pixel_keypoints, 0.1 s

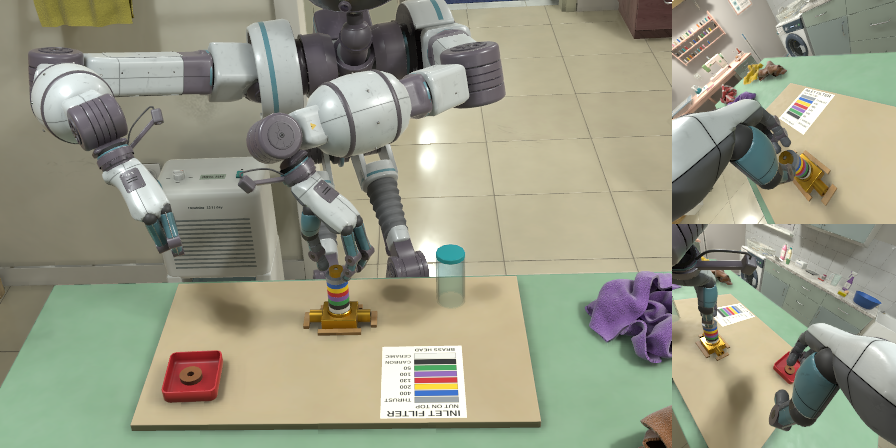R -290 36 1651, 29 76 58, 37 47 -80, 30, tips 24 24 133, 25 93 135, 8 54 93. L -1 73 1657, 6 84 54, -88 -21 42, 31, tips 22 -34 153, 33 -86 154, 9 -84 154. Camera 1103, -8 -84 -54

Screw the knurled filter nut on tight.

R311451500335518501341540498t500500500i500500500m500500499 L493476500486560495511559505t500497500i500504500m500504500
